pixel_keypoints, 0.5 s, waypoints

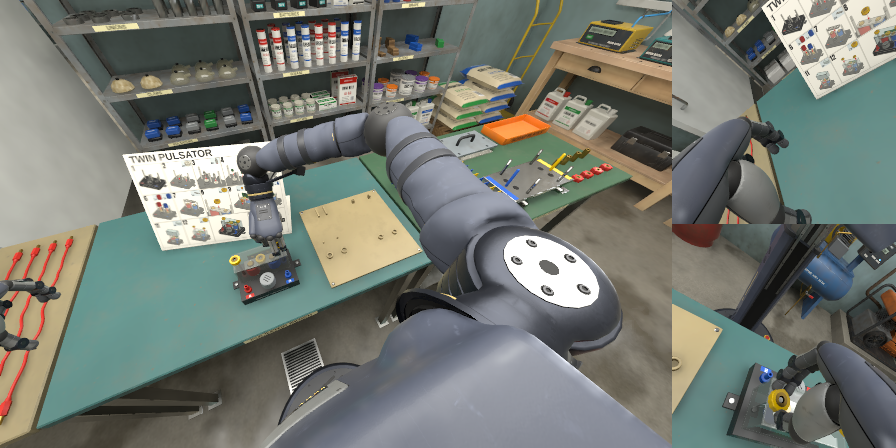R -154 54 613, 0 63 78, 22 76 -61, 17, tips 7 31 123, 24 61 125, 7 64 125, -10 43 56, -22 42 50. L -541 172 406, -2 62 78, 39 73 -57, 75, tips 15 -2 124, 24 -91 126, 7 -92 126, -10 -41 66, -22 -39 59. Base. Head -39 51. Camera 619, 0 -63 -78

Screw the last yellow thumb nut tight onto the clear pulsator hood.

R434485502445523494443532508t517518495i498492497m499490496r500500500l500500500 L127601500194677504212606496t500500500i500500500m500500500r500500499l501500500 B500500500 E501500
